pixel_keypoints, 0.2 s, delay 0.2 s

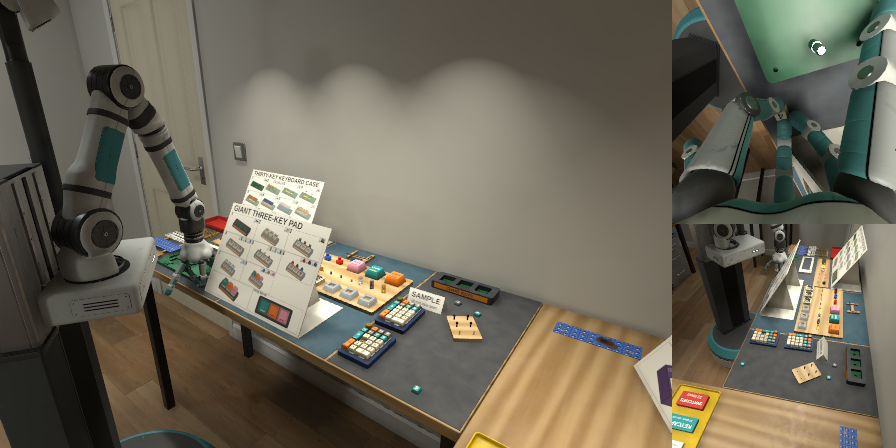R -450 191 1349, 2 94 34, 94 11 -33, 12, tips 0 -14 147, 106 -35 135, 8 11 146, -8 12 147, -109 -36 133. Base. Camera 644, -2 -94 -34

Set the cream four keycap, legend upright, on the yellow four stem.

R360530497362579496367580498t500501500i504499496m500500500r501498499l500500500
